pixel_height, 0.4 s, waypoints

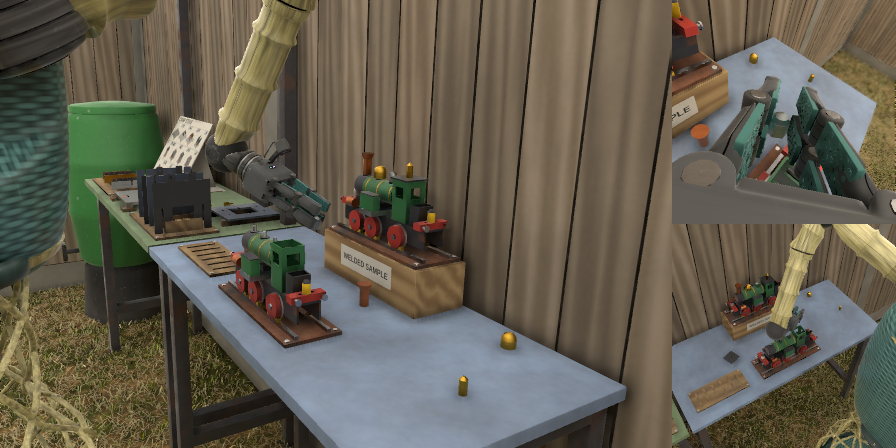R -37 263 1081, 78 41 -47, -51 0 -86, 19. Base. Camera 484, 0 26 97, 100 -2 0

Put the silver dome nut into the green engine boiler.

R287208219490454471492 B500500500
